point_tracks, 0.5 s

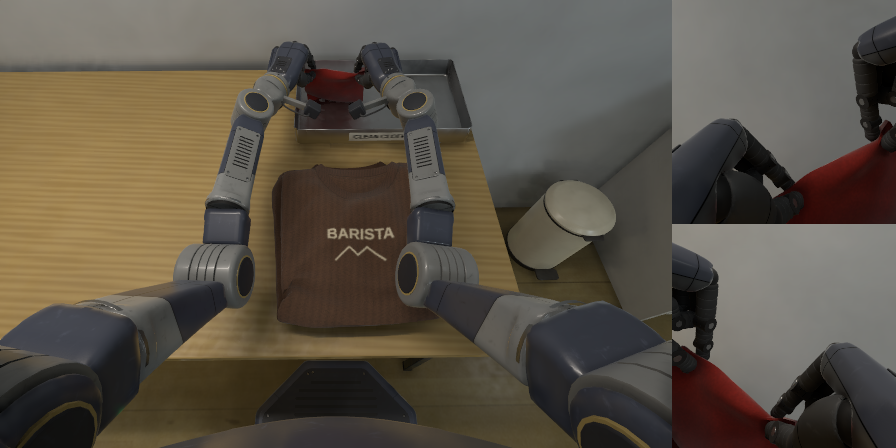R 51 -348 754, -31 -23 92, -17 -94 -29, 0, tips 16 35 124, 17 52 126, 7 45 63, -10 43 56, -22 42 51. L -57 -351 755, 30 -24 92, -17 94 30, 0, tips 18 -39 123, 16 -56 127, 6 -45 63, -10 -43 56, -22 -42 51. Base. Head 0 60. Camera 1409, 0 -49 -87
0: (380.3, 58.5, 0.643)
1: (358.1, 75.4, 0.757)
2: (356.8, 66.0, 0.751)
3: (0.016, 0.035, 0.124)
4: (0.017, 0.052, 0.126)
5: (0.007, 0.045, 0.063)
6: (-0.010, 0.043, 0.056)
7: (-0.022, 0.042, 0.051)
10: (287.3, 57.7, 0.644)
11: (309.5, 74.2, 0.758)
12: (310.8, 64.8, 0.752)
13: (0.018, -0.039, 0.123)
14: (0.016, -0.056, 0.127)
15: (0.006, -0.045, 0.063)
16: (-0.010, -0.043, 0.056)
17: (-0.022, -0.042, 0.051)
base: (0.000, 0.000, 0.000)
head: (0.000, 1.050)

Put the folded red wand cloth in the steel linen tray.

0: (380.4, 77.4, 0.648)
1: (358.3, 98.1, 0.763)
2: (356.9, 89.1, 0.760)
3: (0.020, 0.073, 0.104)
4: (0.025, 0.013, 0.101)
6: (-0.011, 0.043, 0.056)
7: (-0.021, 0.042, 0.051)
10: (287.6, 76.7, 0.649)
11: (309.7, 97.0, 0.764)
12: (311.0, 88.0, 0.761)
13: (0.020, -0.073, 0.104)
14: (0.026, -0.012, 0.101)
16: (-0.010, -0.044, 0.056)
17: (-0.021, -0.041, 0.052)
head: (-0.001, 1.051)
